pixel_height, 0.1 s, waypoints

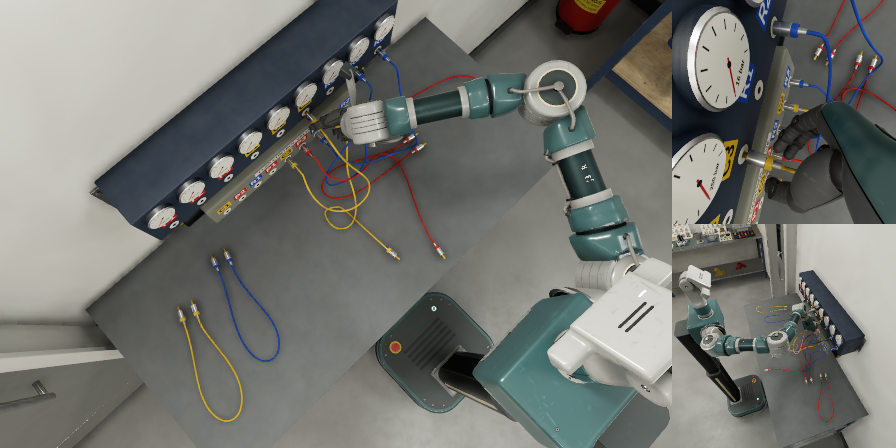R -38 990 463, -77 63 7, 56 63 53, 27, tips 15 26 125, 23 68 126, 7 68 125, -9 41 63, -21 39 56. Base. Camera 1322, 0 97 22, 100 0 0

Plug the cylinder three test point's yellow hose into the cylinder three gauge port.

R320126330545534525499t500500500i500500500m500500500r500499504l500501503 B500500500
